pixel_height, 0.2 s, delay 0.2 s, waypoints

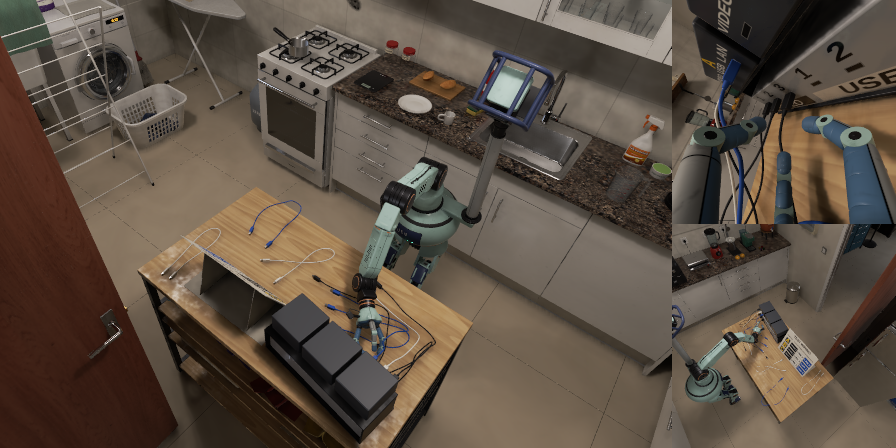R 220 1502 836, 9 24 -97, -8 97 23, 46, tips 0 -31 147, 27 16 147, -27 16 147. Base. Camera 1574, 4 72 69, 100 -6 0

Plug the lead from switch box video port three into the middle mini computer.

R371344081514493530501t500500500i500500500m499500500 B500500500
